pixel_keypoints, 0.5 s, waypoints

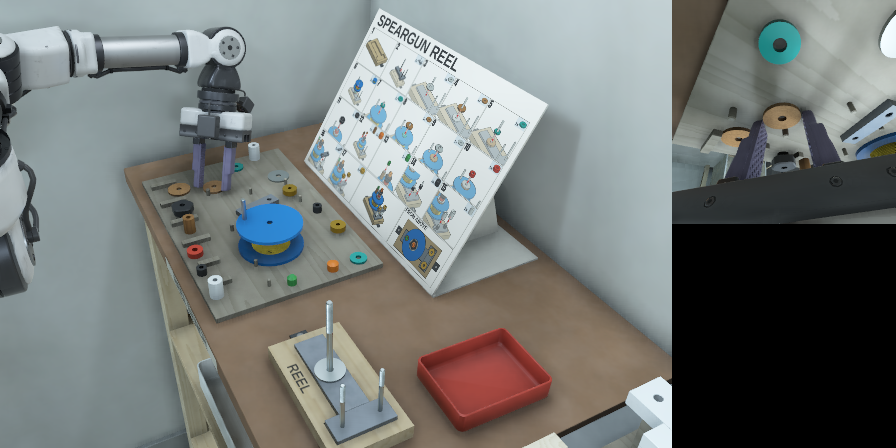R -211 -72 1164, -10 98 18, 97 13 -18, 39. Base. Camera 1503, 0 -81 -58

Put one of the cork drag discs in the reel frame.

R380314488362419488389424490 B500500500
